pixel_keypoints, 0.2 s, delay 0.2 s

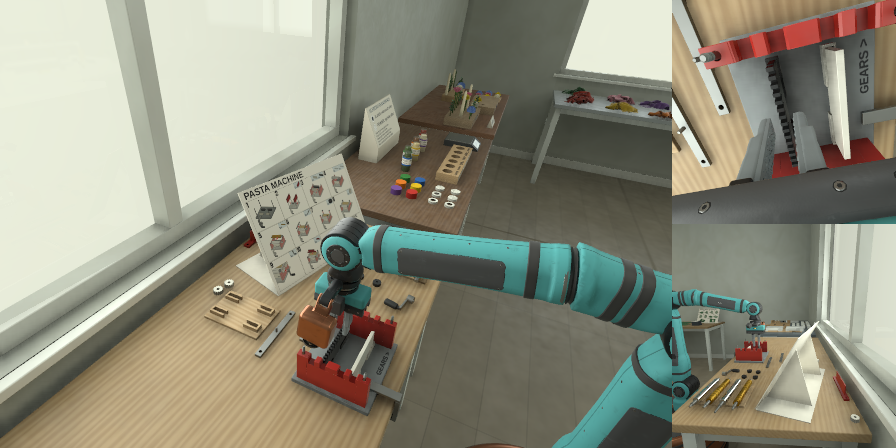R 8 228 861, -6 85 53, 90 27 -33, 20. Base. Camera 740, 6 -85 -53

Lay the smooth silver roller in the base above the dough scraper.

R535542569522597565540608563 B500500500
